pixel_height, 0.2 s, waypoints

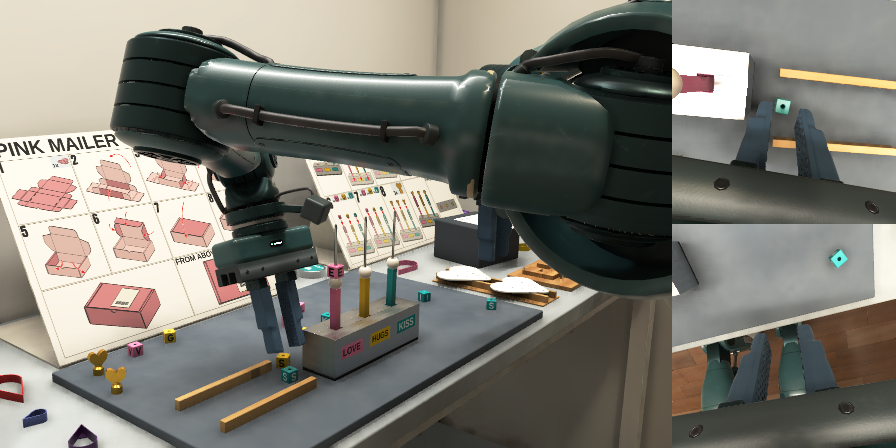R 211 246 945, 0 100 0, 66 0 75, 25. L -56 310 781, 23 94 -25, -72 -1 -69, 21. Base. Camera 370, 0 22 98, 100 -1 0

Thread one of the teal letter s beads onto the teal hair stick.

R493248124 L288350048500499499500 B500500500
